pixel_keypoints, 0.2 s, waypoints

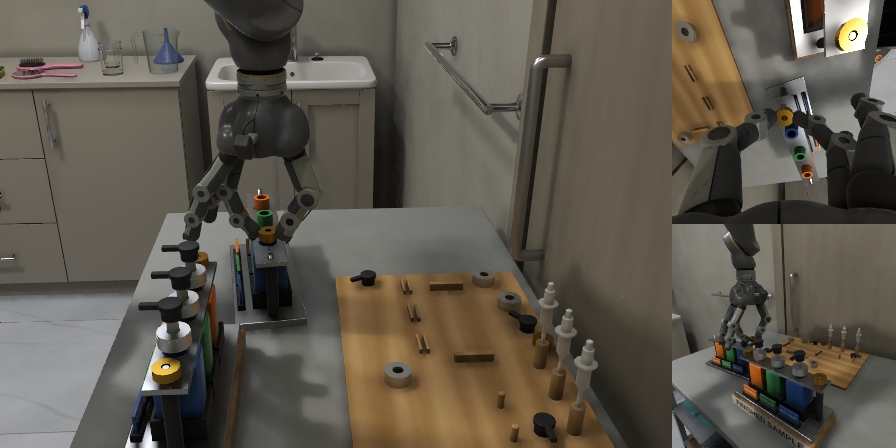R -89 1 915, 0 91 42, -98 -9 19, 19, tips 0 -22 175, 30 96 176, 0 21 178, -30 95 176. Camera 537, 0 -91 -42

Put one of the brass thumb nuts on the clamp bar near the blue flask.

R429371501441502503423500500t500512495i500499501m500479492r500499500
